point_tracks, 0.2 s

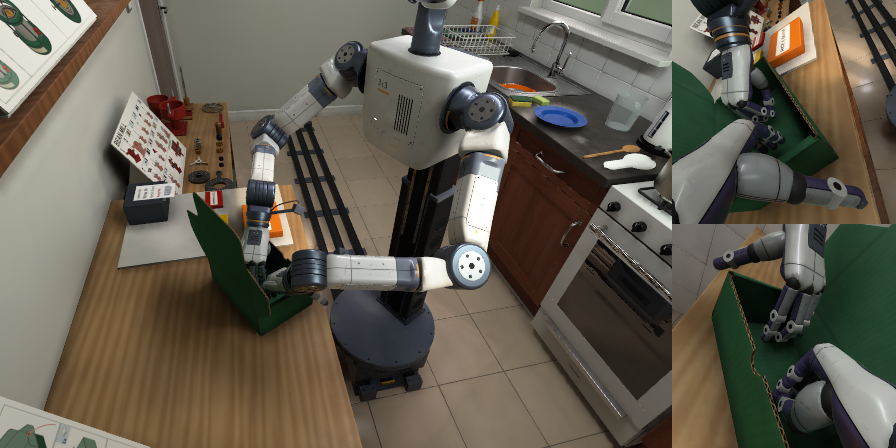R -199 141 1044, -6 82 57, -7 56 -82, 0, tips 13 44 119, 20 47 124, 4 48 124, -12 51 122, -28 53 109. L -112 192 951, -2 80 60, 65 47 -60, 95, tips 76 10 107, 21 -100 126, 4 -100 125, -12 -100 122, -28 -105 102. Base. Camera 1654, 5 -77 -64
0: (257.7, 240.2, 0.976)
1: (260.9, 273.8, 1.052)
2: (259.2, 278.9, 1.036)
3: (0.013, 0.044, 0.119)
4: (0.020, 0.047, 0.124)
5: (0.004, 0.048, 0.124)
6: (-0.012, 0.051, 0.122)
7: (-0.028, 0.053, 0.109)
10: (285.9, 266.2, 0.879)
11: (302.9, 317.3, 0.916)
12: (275.5, 289.0, 0.986)
13: (0.076, 0.010, 0.107)
14: (0.021, -0.100, 0.126)
15: (0.004, -0.100, 0.125)
16: (-0.012, -0.100, 0.122)
17: (-0.028, -0.105, 0.102)
base: (0.000, 0.000, 0.000)

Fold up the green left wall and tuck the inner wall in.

0: (256.6, 243.1, 0.981)
1: (259.9, 276.3, 1.057)
2: (258.3, 281.4, 1.041)
3: (0.015, 0.047, 0.118)
4: (0.021, 0.043, 0.123)
5: (0.004, 0.046, 0.124)
7: (-0.027, 0.053, 0.109)
10: (289.3, 270.7, 0.875)
11: (301.2, 318.2, 0.930)
12: (274.2, 286.5, 0.985)
13: (0.088, 0.007, 0.099)
14: (0.021, -0.100, 0.125)
15: (0.004, -0.100, 0.126)
17: (-0.028, -0.104, 0.102)
